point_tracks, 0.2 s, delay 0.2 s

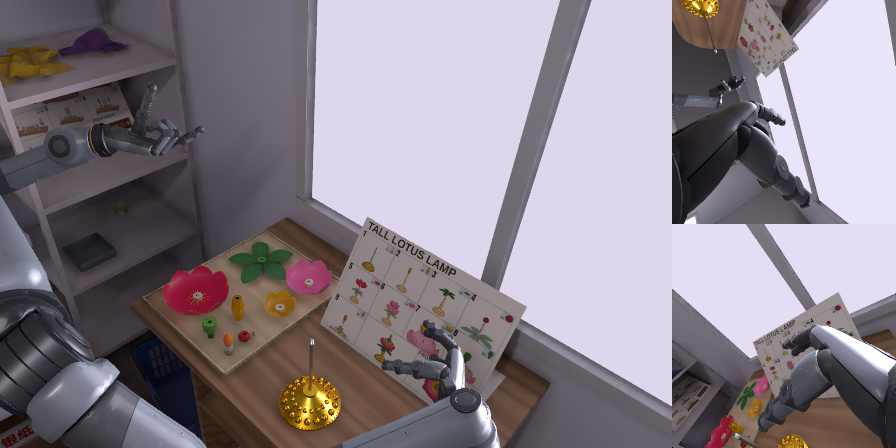R 134 221 974, -71 -24 67, 69 -41 59, 96, tips 17 -13 122, 29 106 123, 6 107 125, -13 40 67. L -317 -221 1067, 70 -69 -19, -72 -68 -14, 71, tips 17 13 122, 29 -105 124, 6 -44 75, -13 -40 67. Base. Camera 1034, 5 -80 -60
0: (468.0, 374.7, 0.894)
1: (389.1, 364.5, 0.939)
2: (428.8, 329.4, 1.008)
3: (0.017, -0.013, 0.122)
4: (0.029, 0.106, 0.123)
5: (0.006, 0.107, 0.125)
6: (-0.013, 0.040, 0.067)
10: (135.3, 154.3, 1.090)
11: (156.0, 94.0, 1.061)
12: (191.0, 126.9, 1.074)
13: (0.017, 0.013, 0.122)
14: (0.029, -0.105, 0.124)
15: (0.006, -0.044, 0.075)
16: (-0.013, -0.040, 0.067)
base: (0.000, 0.000, 0.000)

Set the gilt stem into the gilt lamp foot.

0: (468.0, 374.6, 0.894)
1: (389.1, 364.4, 0.939)
2: (428.8, 329.3, 1.008)
4: (0.029, 0.106, 0.124)
10: (143.8, 141.8, 1.077)
11: (173.8, 116.9, 1.181)
12: (196.5, 107.2, 1.118)
14: (0.029, -0.105, 0.123)
